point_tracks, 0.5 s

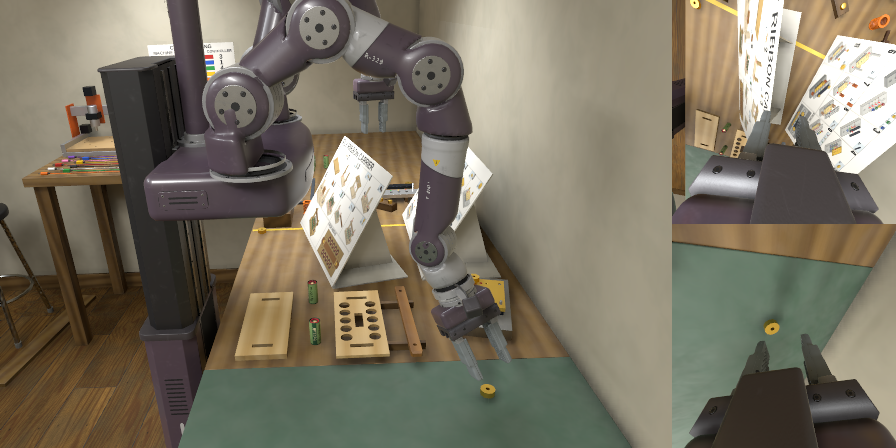R 256 232 882, 44 89 11, 87 -45 18, 47. L 97 -250 1366, 3 92 38, 97 -11 20, 37. Base. Camera 1488, -3 -92 -39
0: (458.3, 298.8, 0.869)
1: (471.3, 371.8, 0.876)
2: (504.4, 351.8, 0.888)
10: (372.5, 78.9, 1.320)
11: (383.1, 125.7, 1.371)
12: (361.8, 127.4, 1.360)
base: (0.000, 0.000, 0.000)

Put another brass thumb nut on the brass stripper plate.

0: (481.3, 304.2, 0.842)
1: (470.0, 370.2, 0.884)
2: (510.0, 362.6, 0.880)
10: (372.6, 78.9, 1.319)
11: (383.2, 125.7, 1.371)
12: (361.9, 127.4, 1.360)
